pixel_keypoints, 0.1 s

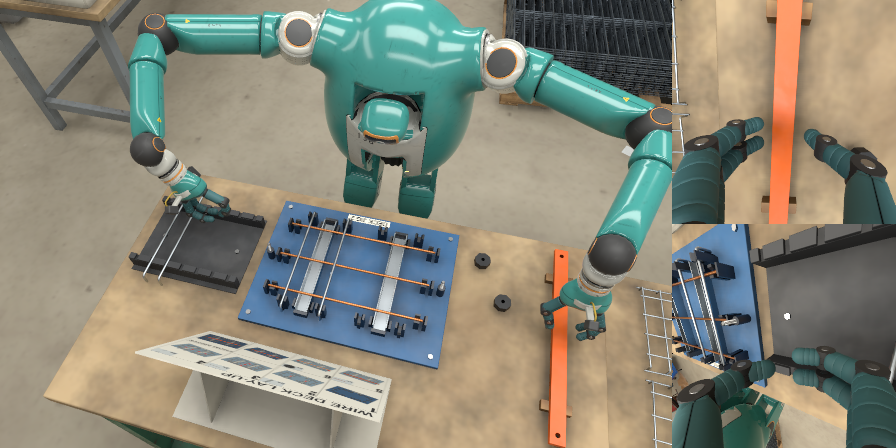R -281 -17 1194, 50 60 62, -82 10 56, 16, tips 0 -17 129, 12 16 131, -12 16 130. L 481 215 1031, 0 69 72, -96 -20 18, 44, tips 0 31 145, 12 -30 147, -12 -30 147. Base. Camera 1045, -4 -57 -82

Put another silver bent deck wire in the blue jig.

R329435508368482509360483506t500500500i500500500m500500500 L749601500710646501745658499t500500500i500500500m500500500
